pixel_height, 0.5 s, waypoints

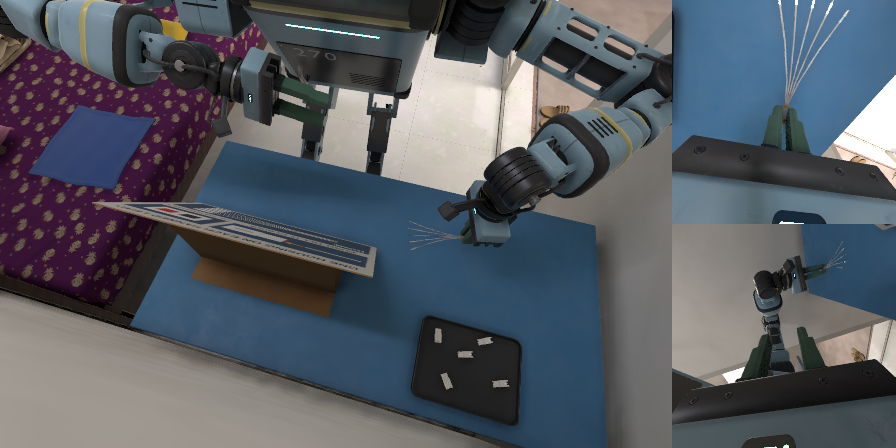R -28 423 412, 95 20 -24, -19 98 6, 36. L 269 641 283, -1 100 -1, 5 1 100, 7. Base. Camera 699, 0 90 43, 100 0 0

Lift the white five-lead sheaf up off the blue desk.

R318108276500500500500 L453181190505435509493 B500500500
